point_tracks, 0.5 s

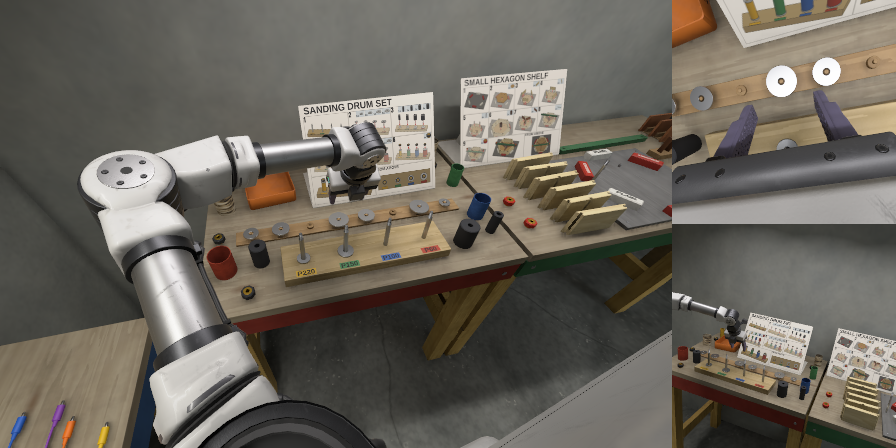R 27 -69 746, -11 33 94, 97 -16 17, 66. Base. Head -24 46. Camera 628, 0 -70 -71
0: (353.7, 172.6, 0.633)
1: (329.4, 198.3, 0.738)
2: (361.9, 193.3, 0.753)
base: (0.000, 0.000, 0.000)
head: (-0.412, 0.797)

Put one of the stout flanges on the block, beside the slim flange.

0: (376.7, 176.0, 0.714)
1: (352.1, 198.6, 0.820)
2: (381.1, 193.8, 0.834)
